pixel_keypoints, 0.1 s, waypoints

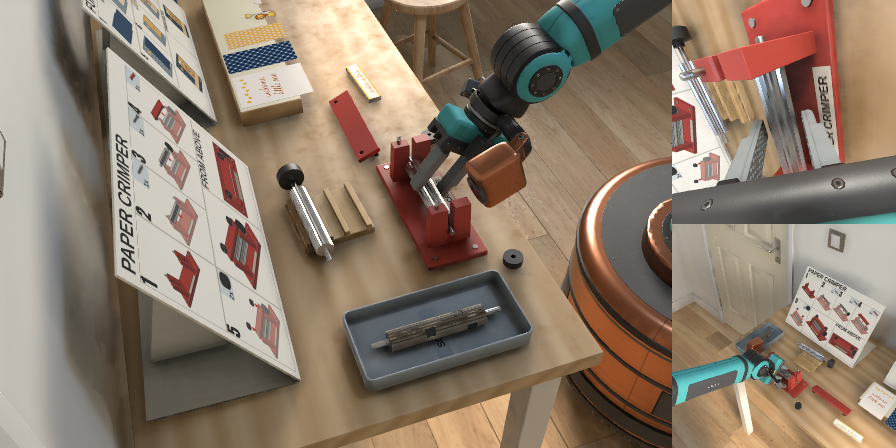R 140 -57 1045, -53 70 48, 80 22 56, 36. Camera 765, -7 -69 -72

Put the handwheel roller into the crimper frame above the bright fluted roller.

R649328485585416487612430487
